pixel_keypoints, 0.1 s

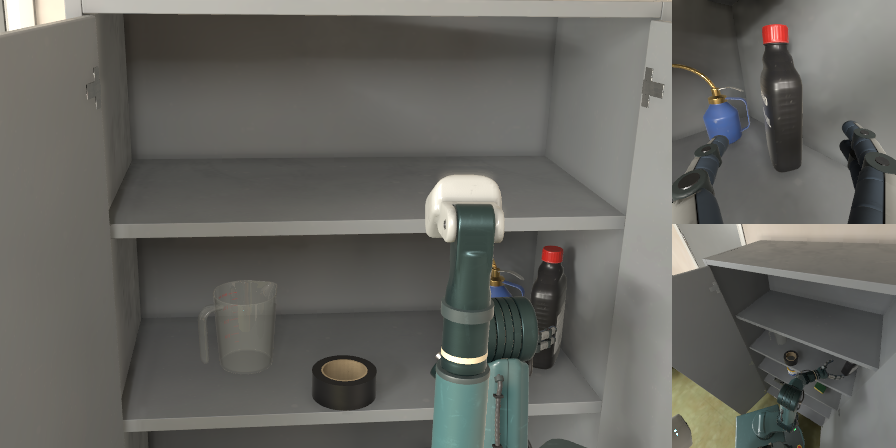R 333 186 1587, 61 -24 76, 79 20 -57, 100, tips 0 -57 122, 10 57 124, -10 57 124. Camera 786, 2 -95 -32

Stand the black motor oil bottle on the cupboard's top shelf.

R658682509662637505712659514t500510500i500489500m500489500
